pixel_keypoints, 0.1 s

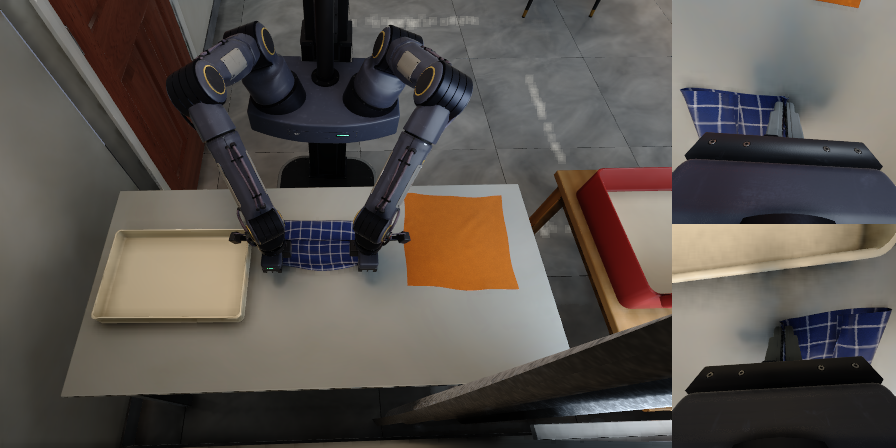R -159 109 1050, -1 47 88, 1 -88 47, 4. L 78 106 1055, -1 47 88, 0 88 -47, 4. Base. Camera 986, 1 -48 -88

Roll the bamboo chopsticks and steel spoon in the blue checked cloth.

R436528500441563498442547502 L531527499527562498527546501 B500500500
